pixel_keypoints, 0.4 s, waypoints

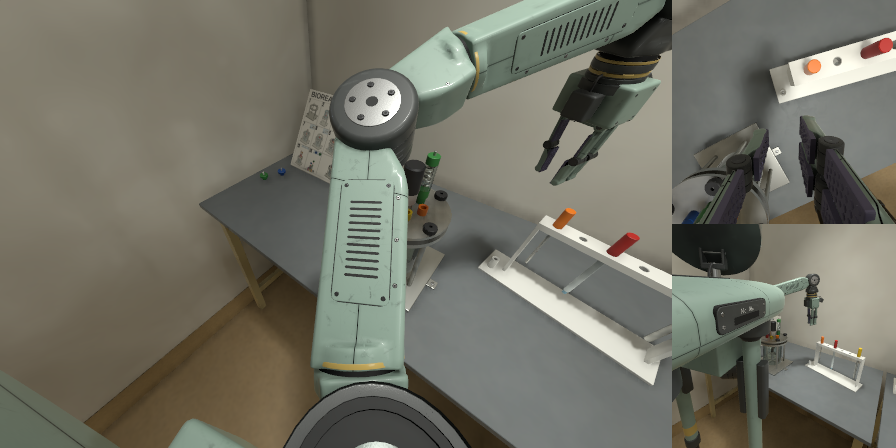R 395 -103 450, 10 68 73, 39 65 -66, 28. Base. Head 22 45. Camera 1351, 0 -71 -70

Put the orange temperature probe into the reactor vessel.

R787368562730444551756465555
